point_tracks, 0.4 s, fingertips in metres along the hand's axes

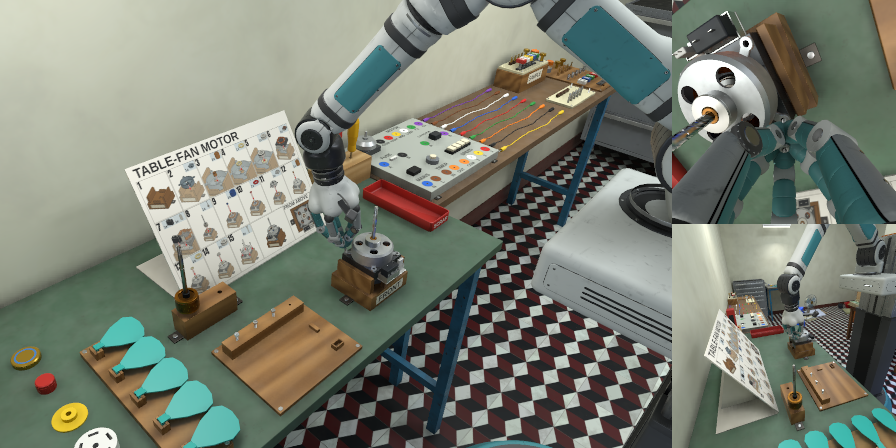R 15 31 1081, 19 80 58, -82 -20 54, 0, tips 0 -6 147, 7 -2 147, 4 7 147, -5 7 147, -8 -1 147. Base. Camera 761, 4 -82 -57
0: (331.4, 189.8, 1.012)
1: (346.5, 239.3, 1.075)
2: (338.5, 237.2, 1.086)
3 thumb: (0.000, -0.006, 0.147)
4 index: (0.007, -0.002, 0.147)
5 middle: (0.004, 0.007, 0.147)
6 ring: (-0.005, 0.007, 0.147)
7 little: (-0.008, -0.001, 0.147)
base: (0.000, 0.000, 0.000)

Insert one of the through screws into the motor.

0: (331.8, 190.9, 1.013)
1: (346.9, 240.3, 1.076)
2: (338.8, 238.2, 1.087)
3 thumb: (0.000, 0.005, 0.140)
4 index: (-0.003, 0.000, 0.141)
5 middle: (-0.006, -0.007, 0.136)
6 ring: (0.003, -0.004, 0.139)
7 little: (0.003, 0.003, 0.141)
